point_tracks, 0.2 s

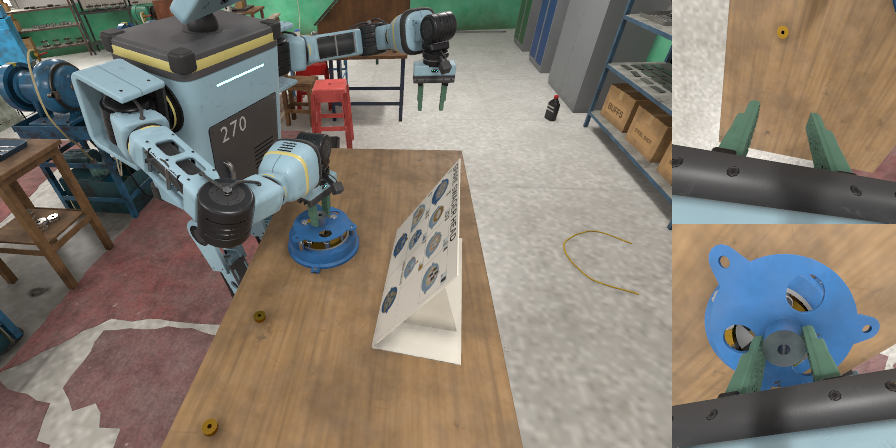R -42 -18 1018, 6 78 62, -61 52 -60, 39. L 279 -348 1104, 6 78 62, -99 -3 14, 50. Base. Camera 745, -6 -78 -62
0: (315.5, 178.4, 0.944)
1: (326.4, 210.8, 1.036)
2: (312.5, 221.9, 1.001)
10: (433.7, 62.2, 1.030)
11: (417.4, 105.1, 1.109)
12: (441.9, 104.8, 1.099)
base: (0.000, 0.000, 0.000)

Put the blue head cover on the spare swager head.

0: (316.3, 173.6, 0.978)
1: (322.4, 208.6, 1.059)
2: (318.2, 212.4, 1.046)
10: (433.6, 62.2, 1.030)
11: (417.3, 105.1, 1.109)
12: (441.7, 104.8, 1.099)
